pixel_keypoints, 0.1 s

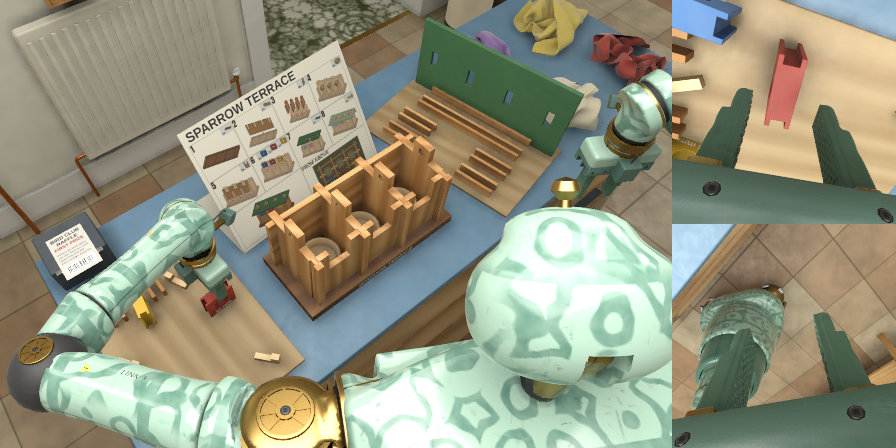R 457 -62 929, 0 55 84, 99 -11 7, 44. L -240 118 1011, 0 55 83, 70 59 -40, 46. Base. Camera 1005, 0 -55 -83

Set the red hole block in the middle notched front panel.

R785379500737450500771444500 L364548514388611513368578513 B500500500
